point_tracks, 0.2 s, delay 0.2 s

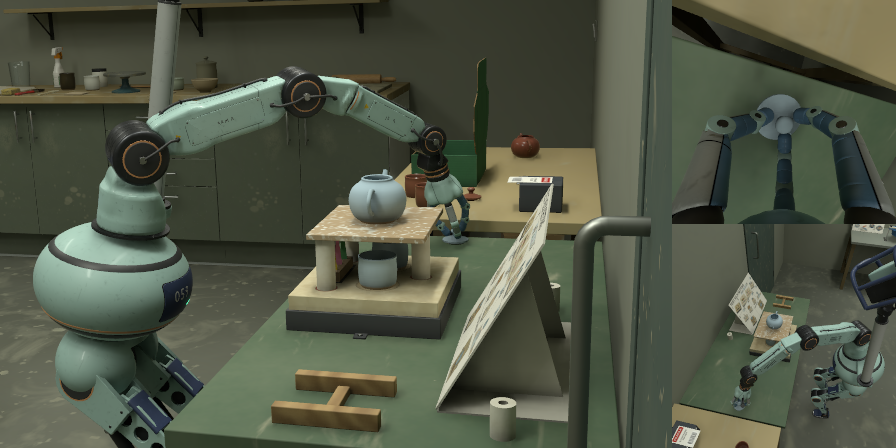R 295 14 2304, 32 86 39, 85 -8 -51, 28, tips 0 -22 147, 18 10 147, -19 12 146. Base. Camera 1362, -3 -97 -24
0: (440.7, 186.3, 2.256)
1: (445.1, 229.5, 2.316)
2: (462.8, 228.1, 2.291)
3: (0.000, -0.022, 0.147)
4: (0.018, 0.010, 0.147)
5: (-0.019, 0.012, 0.146)
base: (0.000, 0.000, 0.000)

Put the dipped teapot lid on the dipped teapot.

0: (441.0, 188.1, 2.258)
1: (449.0, 230.9, 2.313)
2: (459.0, 230.1, 2.299)
3: (0.000, -0.016, 0.147)
4: (0.013, 0.007, 0.147)
5: (-0.015, 0.009, 0.146)
